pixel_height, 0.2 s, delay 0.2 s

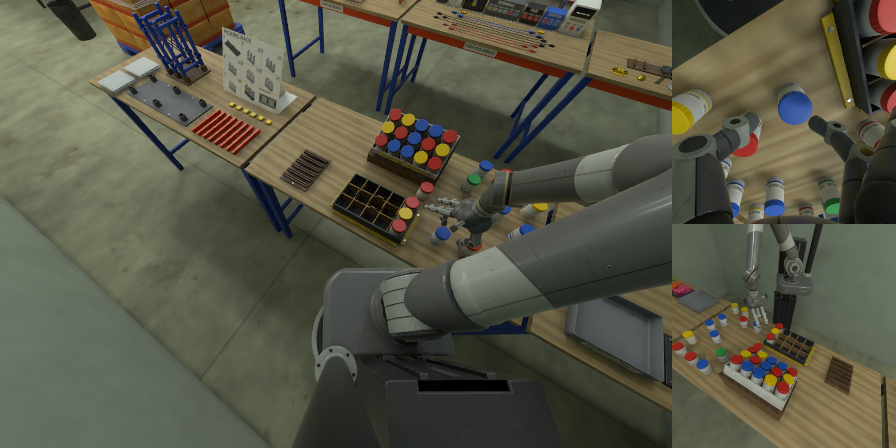R 421 731 337, -2 100 5, -47 -5 88, 62, tips 0 -44 175, 30 125 157, 0 42 178, -30 125 157. Base. Camera 858, 0 89 45, 100 0 0

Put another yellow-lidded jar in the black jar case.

R474252125499486500501t500500500i500499500m500501500r500499500 B500500500
